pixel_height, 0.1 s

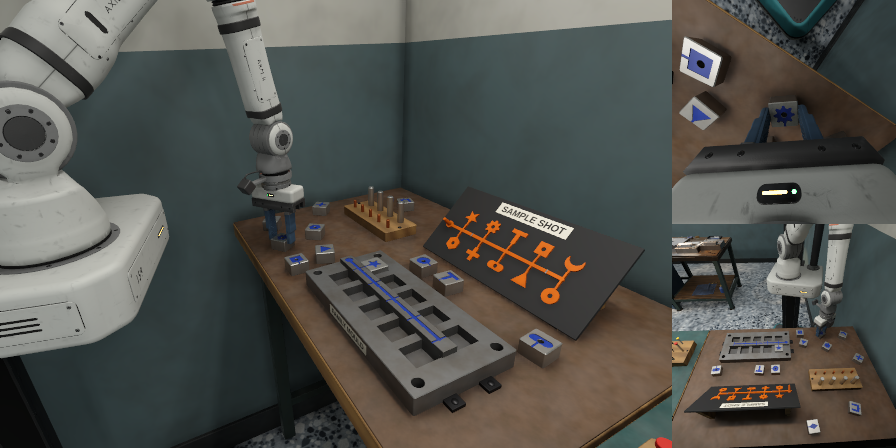R -140 371 801, 0 100 0, -88 0 48, 40. Base. Camera 400, -2 40 92, 100 4 0

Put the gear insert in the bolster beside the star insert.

R281235031500500500461 B500500500
